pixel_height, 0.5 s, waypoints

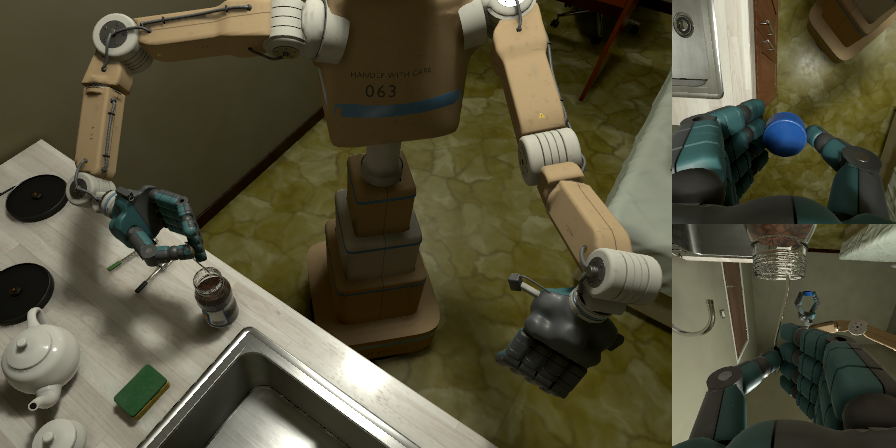R -292 755 524, 87 1 -50, 50 0 87, 0, tips 0 -17 178, 43 5 182, 14 5 182, -14 5 182, -43 5 182. L 353 833 332, -14 99 -2, 54 9 84, 56, tips 0 44 180, 43 -37 183, 14 -37 183, -14 -37 183, -43 -37 183. Camera 1027, -1 80 60, 100 1 0

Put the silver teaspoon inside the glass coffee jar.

R194256227500500500500t500517492i500493497m500493497r500493497l500493497 L533352194500500500485t500475494i500512497m500512497r500512497l500511497
